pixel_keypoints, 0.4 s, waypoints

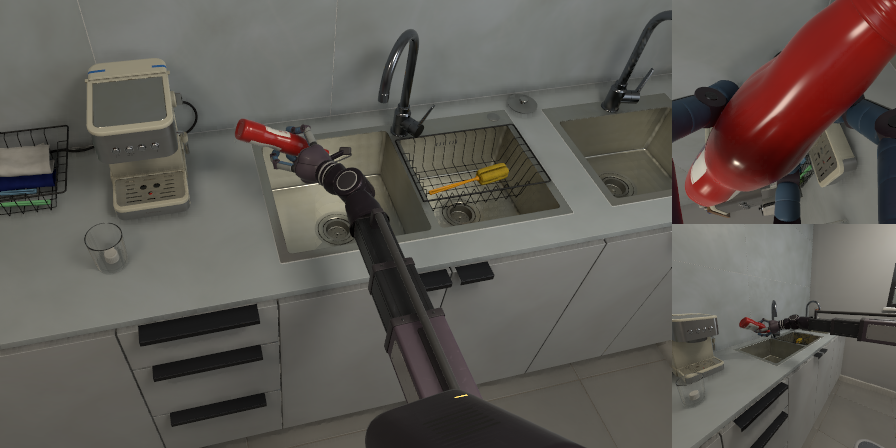R -119 -178 1417, -64 -43 64, -32 90 29, 46, tips 0 -41 146, 22 17 145, -19 15 144. Camera 1140, 5 -65 -76

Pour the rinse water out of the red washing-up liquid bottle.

R494397488469342481454367470t500520495i485486492m512488493
